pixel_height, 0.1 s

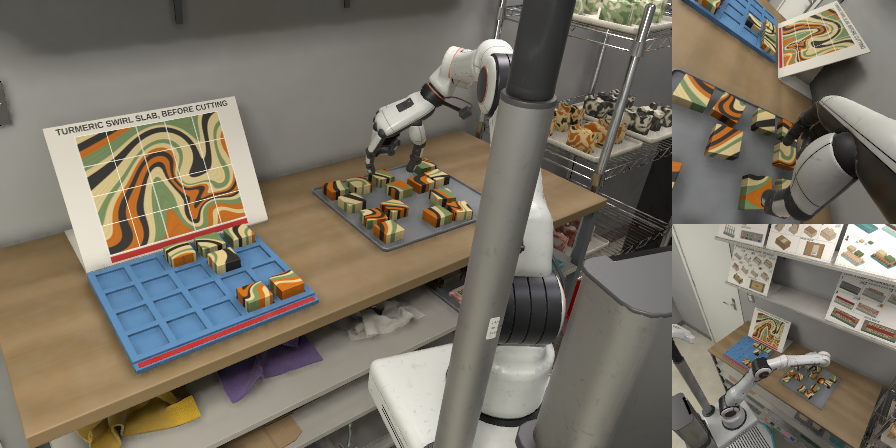R 165 630 1328, -4 99 15, -98 -1 -19, 53, tips 21 16 176, 22 117 178, 9 62 105, -14 57 94, -31 55 85. Base. Camera 724, 2 52 86, 100 -4 0

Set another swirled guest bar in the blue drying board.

R406161094502513499501t500500500i500500500m500500500r500500500l501500499 B500500500
